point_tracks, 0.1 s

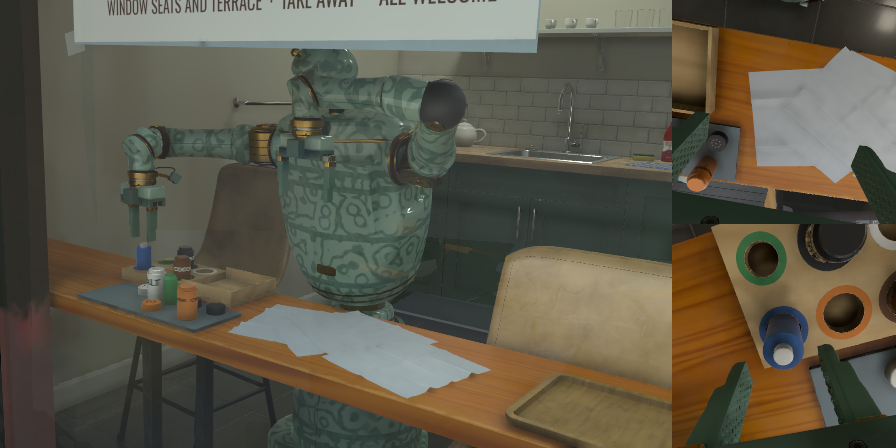R -462 24 1721, -4 98 19, 79 15 -60, 52. L -64 -64 1491, -4 98 19, 79 14 -60, 110. Base. Camera 474, 4 -98 -19
0: (141.6, 183.5, 1.698)
1: (132.9, 230.8, 1.743)
2: (151.7, 235.5, 1.700)
10: (305.7, 134.1, 1.469)
11: (328.6, 195.9, 1.452)
12: (280.9, 188.5, 1.530)
base: (0.000, 0.000, 0.000)

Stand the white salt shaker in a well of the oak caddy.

0: (141.7, 183.5, 1.698)
1: (133.2, 230.8, 1.743)
2: (152.0, 235.5, 1.700)
10: (305.7, 134.1, 1.469)
11: (328.6, 195.9, 1.453)
12: (280.9, 188.5, 1.530)
